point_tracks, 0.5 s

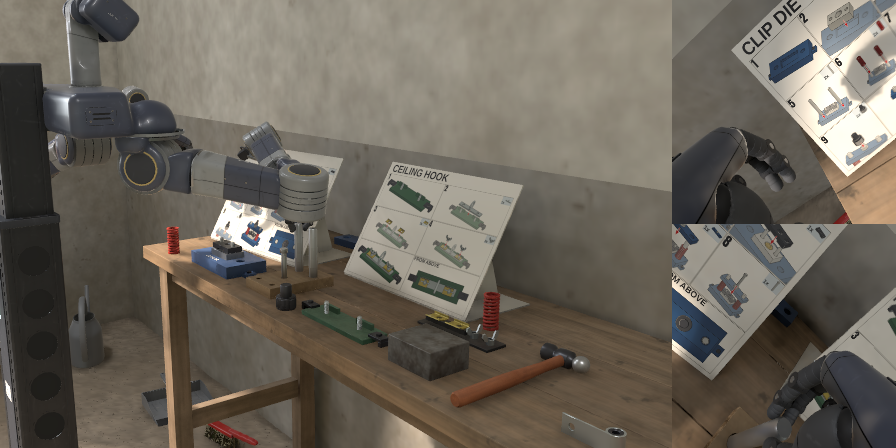R -88 3 1755, 1 98 22, 71 -16 69, 14, tips 15 29 124, 24 58 125, 6 60 125, -10 40 66, -21 39 60. L -447 -150 2132, 0 98 22, -82 13 -56, 36, tips 15 -21 124, 24 -72 125, 7 -72 125, -10 -41 66, -21 -39 60. Base. Camera 526, 0 -98 -22
0: (296.6, 173.5, 1.729)
1: (292.0, 225.3, 1.743)
2: (302.9, 223.0, 1.767)
3: (0.015, 0.029, 0.124)
4: (0.024, 0.058, 0.125)
5: (0.006, 0.060, 0.125)
6: (-0.010, 0.040, 0.066)
7: (-0.021, 0.039, 0.060)
10: (176.3, 128.1, 2.106)
11: (169.1, 171.2, 2.117)
12: (187.5, 169.5, 2.148)
13: (0.015, -0.021, 0.124)
14: (0.024, -0.072, 0.125)
15: (0.007, -0.072, 0.125)
16: (-0.010, -0.041, 0.066)
17: (-0.021, -0.039, 0.060)
base: (0.000, 0.000, 0.000)

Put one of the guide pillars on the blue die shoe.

0: (296.4, 168.3, 1.727)
1: (294.1, 219.7, 1.746)
2: (300.4, 218.4, 1.759)
3: (0.017, 0.051, 0.117)
4: (0.022, 0.046, 0.121)
5: (0.005, 0.051, 0.121)
6: (-0.010, 0.040, 0.061)
7: (-0.020, 0.039, 0.055)
10: (176.4, 128.1, 2.106)
11: (169.0, 171.2, 2.117)
12: (187.5, 169.5, 2.148)
15: (0.007, -0.071, 0.125)
16: (-0.010, -0.040, 0.065)
17: (-0.021, -0.039, 0.059)
